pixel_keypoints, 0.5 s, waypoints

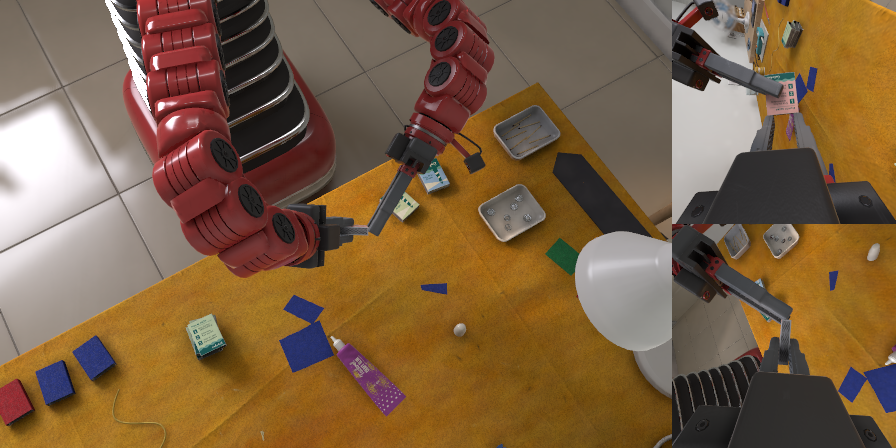R 13 9 1062, 45 -5 89, -4 100 8, 12. L 58 3 1074, -50 87 5, -4 -8 100, 24. Camera 1114, 2 -38 -92

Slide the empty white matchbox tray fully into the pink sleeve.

R469515500509493500509521500 L584395499542499499545503499
